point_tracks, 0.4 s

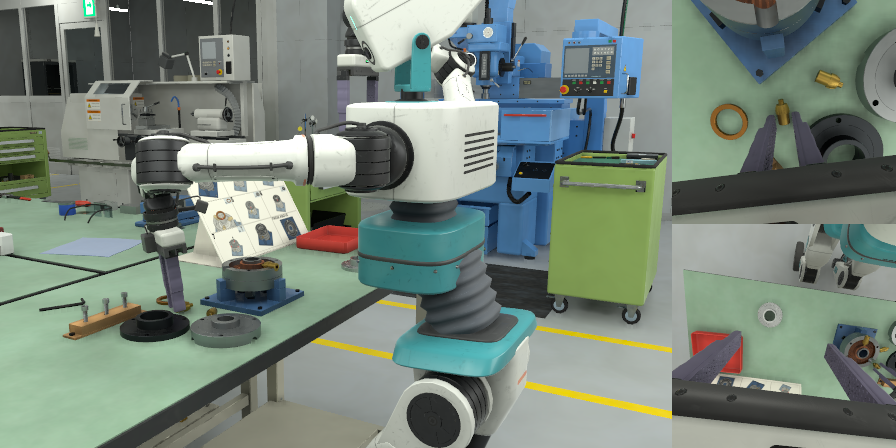R 54 -240 1632, 0 98 20, -50 17 -85, 128. L -334 166 1404, 10 96 24, 50 16 -85, 25. Base. Camera 1256, 0 -98 -20
0: (357.5, 74.0, 1.608)
1: (371.3, 123.2, 1.694)
2: (342.3, 126.0, 1.569)
10: (165.9, 247.4, 1.375)
11: (178.7, 305.0, 1.385)
12: (172.3, 299.4, 1.423)
base: (0.000, 0.000, 0.000)

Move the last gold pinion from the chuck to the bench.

0: (357.4, 74.1, 1.608)
1: (371.3, 123.3, 1.694)
2: (342.3, 126.1, 1.569)
10: (165.9, 242.0, 1.373)
11: (179.2, 300.2, 1.380)
12: (171.8, 293.9, 1.424)
